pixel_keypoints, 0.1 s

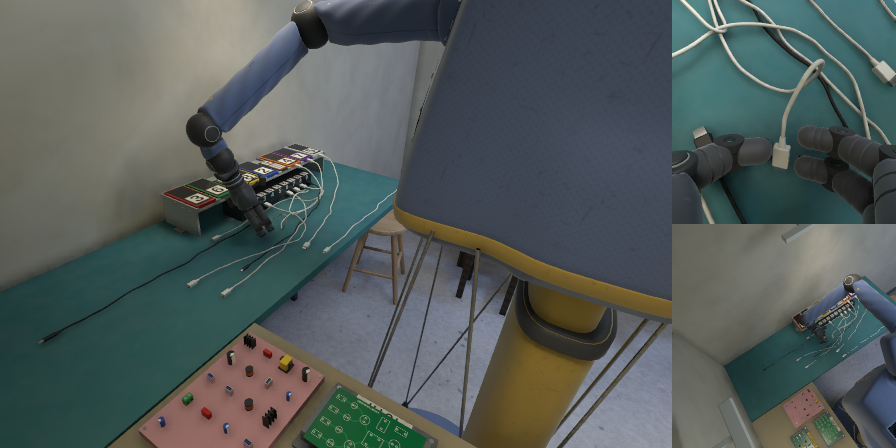R -232 14 1188, 35 74 57, 45 40 -80, 21, tips 0 -22 159, 15 21 160, -15 21 161. Base. Camera 629, 5 -87 -49

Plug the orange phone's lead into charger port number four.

R406463499424499503429509496t500500500i500500500m500500500 B500500500
